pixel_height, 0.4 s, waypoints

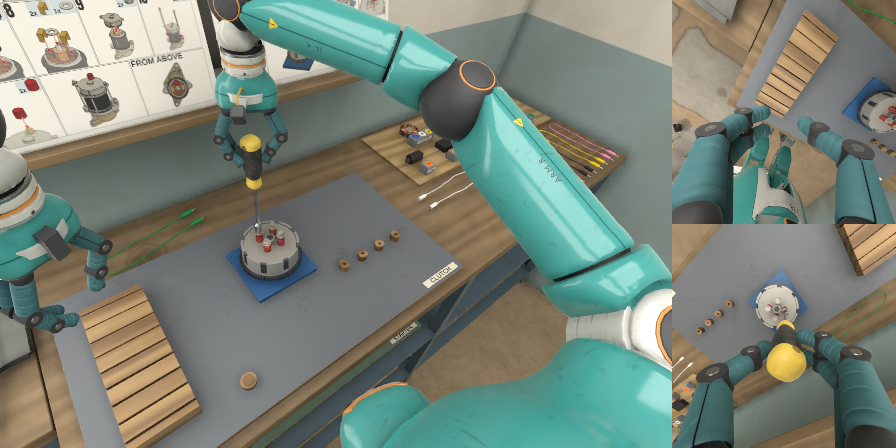R -106 378 504, 1 100 0, -100 1 -7, 26, tips 0 -22 145, 12 22 147, -12 21 146. L -271 400 231, 0 100 0, 39 0 92, 30, tips 0 24 145, 12 -23 147, -12 -23 147. Base. Camera 692, 7 73 68, 100 -9 0

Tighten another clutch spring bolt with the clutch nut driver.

R252154313499422499514t500491500i500508500m500508500 L077296292500500500499t500500500i500501500
